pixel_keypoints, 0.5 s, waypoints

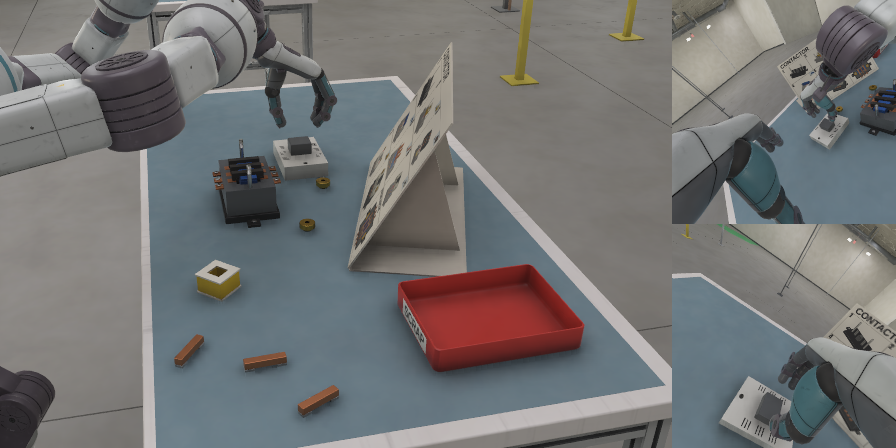R -76 -218 1562, 1 87 49, 98 -11 19, 52, tips 21 22 153, 34 94 155, 9 95 154. L -245 -423 1656, 0 87 49, -99 -7 13, 119, tips 21 14 152, 30 -130 154, 6 -130 154. Base. Camera 676, 0 -87 -49

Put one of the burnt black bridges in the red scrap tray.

R447236470430327470469322471t500497500i500501500m500501500 L382131500 B500500500
